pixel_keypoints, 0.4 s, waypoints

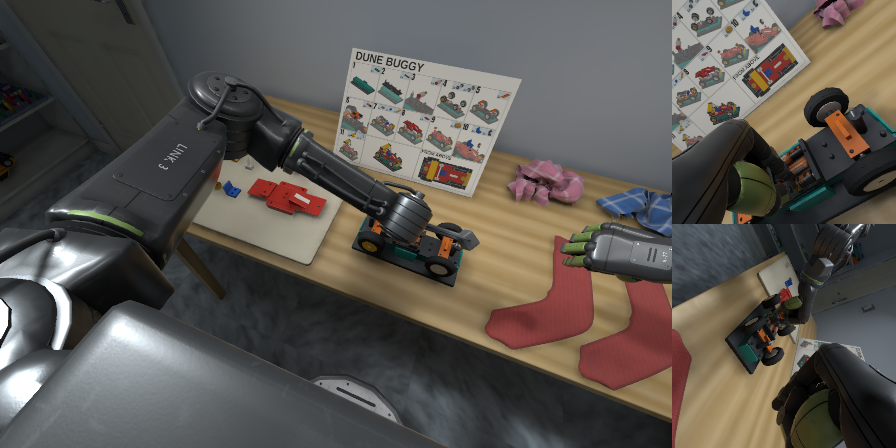R 420 67 520, 1 14 99, -94 -34 5, 0, tips 21 44 80, 17 48 124, 6 43 75, -10 40 66, -22 39 60. L 162 31 656, 1 58 81, -41 75 -53, 0, tips 14 -40 124, 17 -51 125, 7 -44 67, -10 -42 60, -21 -40 54. Base. Head 22 55. Camera 624, 0 -58 -82

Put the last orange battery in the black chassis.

R800552502737557502726552501t500500500i500500500m500500500r500500500l500500500 L582475521567531514571518519t502494498i501507498m500500500r500499499l500500500 B500501500 E497499
